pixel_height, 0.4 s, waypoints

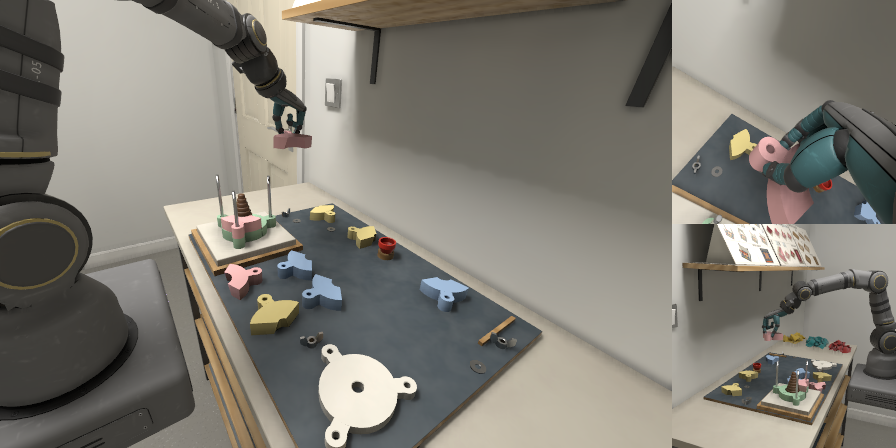R -106 132 724, -15 96 23, 87 1 50, 7, tips 13 26 104, 13 54 105, 6 38 53. Base. Camera 409, 2 45 90, 100 -5 0

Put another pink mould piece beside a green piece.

R275134277498566498493t504529486i506471486m500500500 B500500500
